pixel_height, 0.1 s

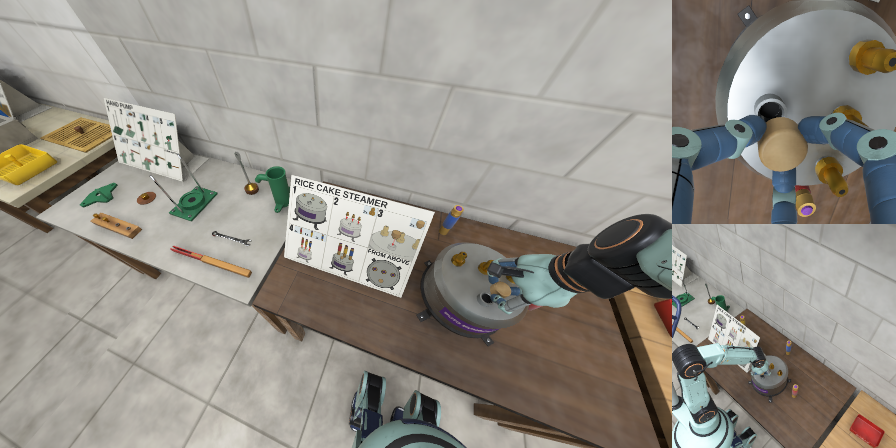R 362 481 175, -3 98 19, 63 -13 76, 27, tips 0 -23 146, 17 10 146, -19 11 146. Base. Camera 723, 0 81 59, 100 0 0

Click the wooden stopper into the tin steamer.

R494292222500500501485t500521489i476485484m525485484 B500500500
